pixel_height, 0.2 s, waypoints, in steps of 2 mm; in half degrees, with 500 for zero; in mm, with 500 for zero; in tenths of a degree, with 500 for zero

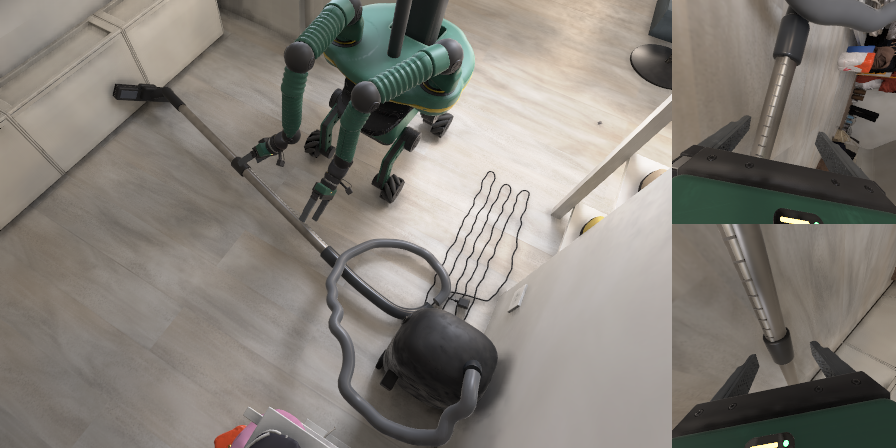R -302 1360 1002, -70 72 5, -60 -54 -59, 88. L -48 1370 745, -48 60 -64, -38 -80 -47, 110. Base. Camera 1514, 4 88 47, 100 -4 0

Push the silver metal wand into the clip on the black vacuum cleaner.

R249160077500500500500 L309217069497504496500 B500500500
